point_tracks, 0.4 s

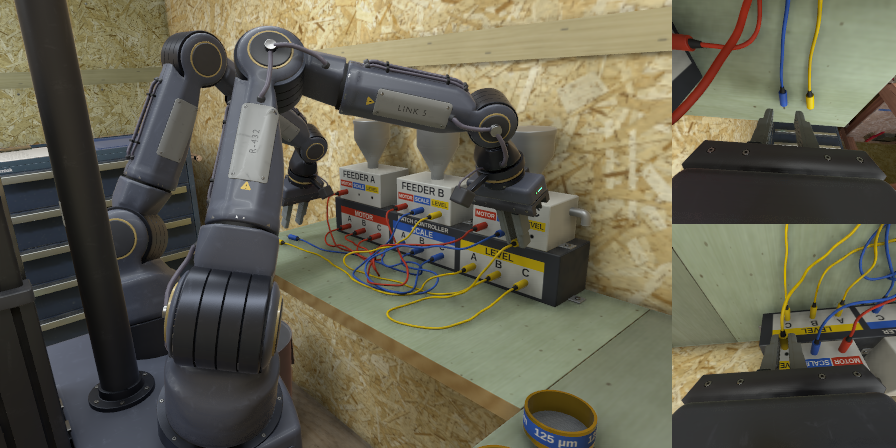R 300 22 800, 38 77 51, -61 -20 76, 11. L -109 -8 1216, -22 78 59, -78 22 -58, 30. Base. Camera 1180, -5 -95 -30
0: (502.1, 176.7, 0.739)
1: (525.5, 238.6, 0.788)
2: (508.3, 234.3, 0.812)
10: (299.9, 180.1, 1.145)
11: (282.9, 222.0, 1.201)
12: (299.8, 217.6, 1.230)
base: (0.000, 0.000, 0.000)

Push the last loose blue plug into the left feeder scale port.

0: (505.0, 177.7, 0.745)
1: (524.6, 238.4, 0.799)
2: (513.7, 235.7, 0.814)
10: (300.2, 182.4, 1.146)
11: (283.3, 224.2, 1.202)
12: (300.1, 219.8, 1.231)
